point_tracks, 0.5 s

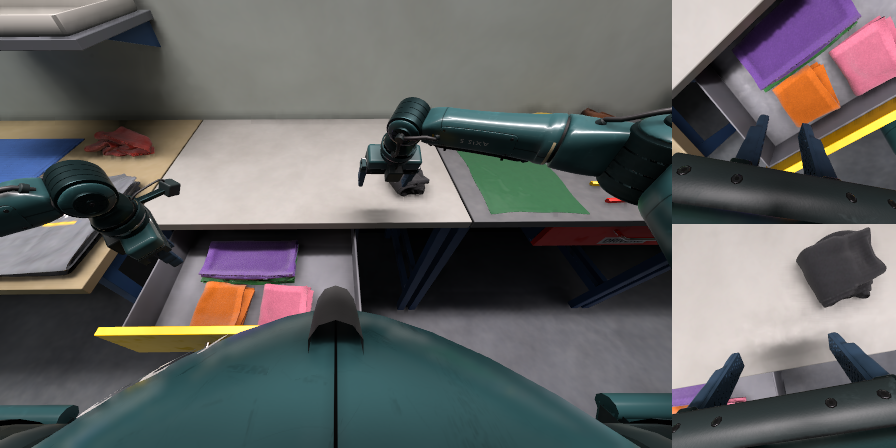R 119 -109 612, -3 32 95, 100 0 3, 101. L -346 60 503, -2 52 86, 65 65 -38, 37. Base. Head 0 50. Camera 1307, 0 -64 -77
0: (394.3, 152.1, 0.498)
1: (358.2, 180.1, 0.610)
2: (405.4, 180.5, 0.614)
10: (128.8, 222.1, 0.400)
11: (175.3, 261.6, 0.492)
12: (164.6, 242.6, 0.513)
base: (0.000, 0.000, 0.000)
head: (-0.001, 0.872)

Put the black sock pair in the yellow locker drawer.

0: (418.5, 142.9, 0.529)
1: (379.2, 170.0, 0.643)
2: (426.8, 170.1, 0.644)
10: (130.9, 236.9, 0.383)
11: (174.7, 273.3, 0.478)
12: (171.1, 248.7, 0.501)
